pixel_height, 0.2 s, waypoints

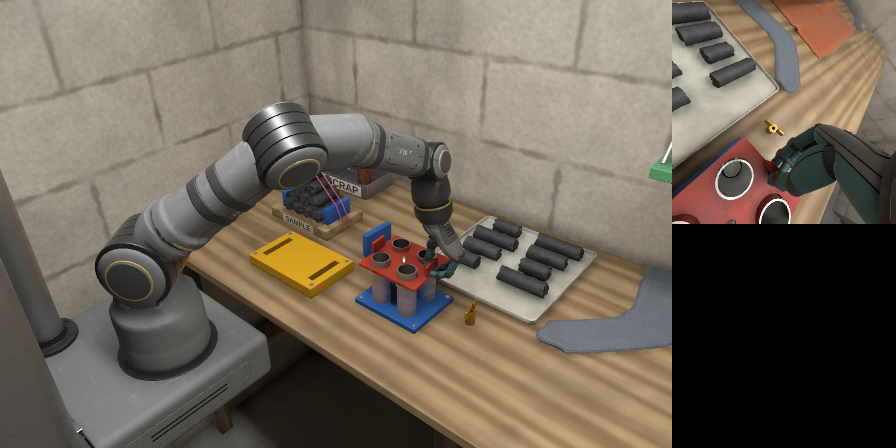R 142 619 857, -33 90 30, 66 44 -61, 4, tips 12 30 105, 20 46 105, 5 46 106. Base. Camera 734, -3 51 86, 100 6 0

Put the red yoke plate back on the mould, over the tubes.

R432269110502500502496t501517494i498493498m499490495 B500500500
